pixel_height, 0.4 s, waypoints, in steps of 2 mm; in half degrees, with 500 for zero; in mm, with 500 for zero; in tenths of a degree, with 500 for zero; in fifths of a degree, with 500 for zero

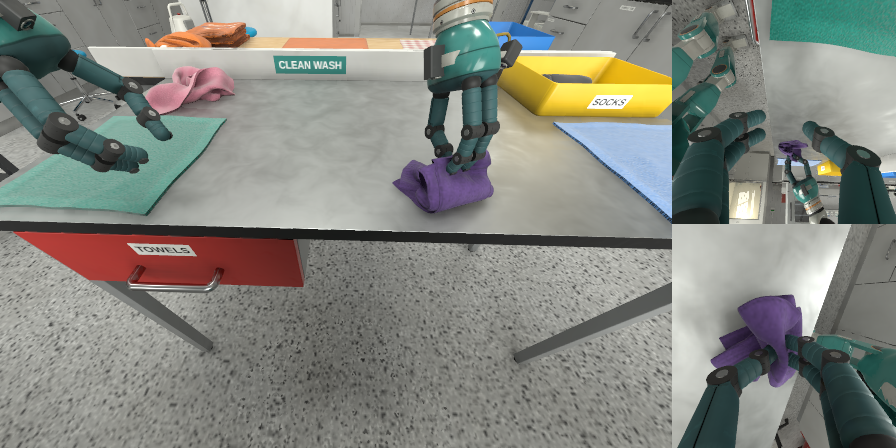R 165 181 283, 15 89 -42, 31 -45 -84, 2, tips 0 -13 146, 12 6 148, -12 7 148. L -222 135 249, 58 82 -2, 4 0 100, 41, tips 0 29 146, 12 -28 147, -12 -28 147. Base. Head -10 48. Camera 1038, 0 74 67, 100 0 0

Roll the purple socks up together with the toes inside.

R442157424489500496498t500514494i500489495m500488495 L141141451500500500501t500499500i500500500m500499499
